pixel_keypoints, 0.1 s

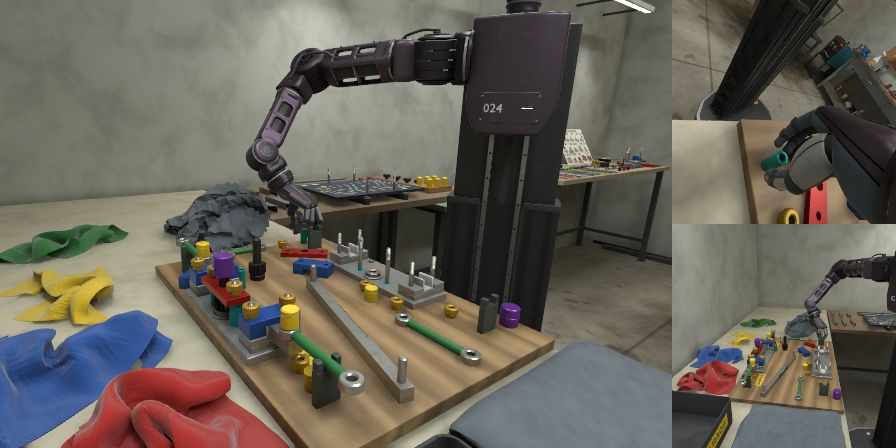R -76 16 1004, -3 97 25, 99 7 -15, 27, tips 13 20 104, 20 59 105, 5 59 105, -8 34 56, -18 33 50. Base. Camera 319, 3 -97 -25

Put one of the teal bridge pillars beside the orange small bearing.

R468434500460507499475509501t500504500i500495500m500495500r500500500l501500500 B500500500
